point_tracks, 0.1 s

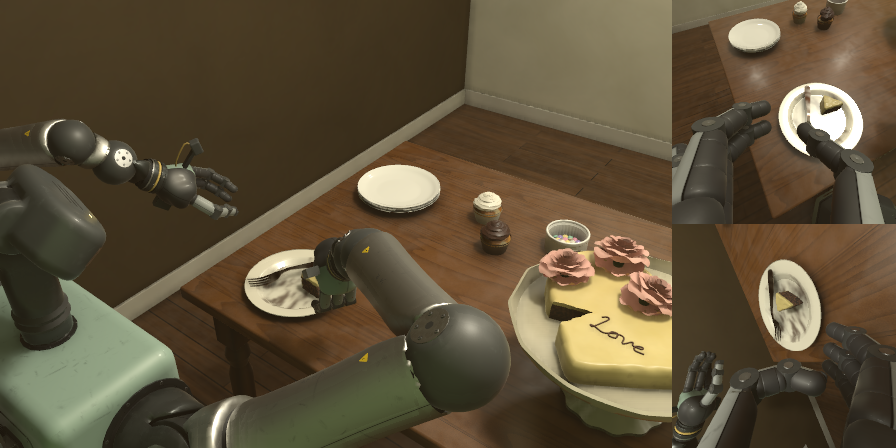R -27 85 1202, -26 17 95, 28 96 -10, 11, tips 0 22 103, 23 52 146, 0 50 147, -23 51 147. L -212 -40 1326, 73 28 62, 38 59 -72, 27, tips 0 23 145, 23 -23 147, 0 -21 147, -23 -103 128. Camera 891, -4 -83 -56
0: (338.1, 263.6, 1.088)
1: (317.5, 263.1, 1.204)
2: (322.3, 279.9, 1.201)
3: (0.000, 0.022, 0.103)
4: (0.023, 0.052, 0.146)
5: (0.000, 0.050, 0.147)
6: (-0.023, 0.051, 0.147)
10: (171.2, 182.6, 1.251)
11: (228.9, 209.1, 1.309)
12: (222.6, 195.5, 1.342)
13: (0.000, 0.023, 0.145)
14: (0.023, -0.023, 0.147)
15: (0.000, -0.021, 0.147)
16: (-0.023, -0.103, 0.128)

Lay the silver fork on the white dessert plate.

done
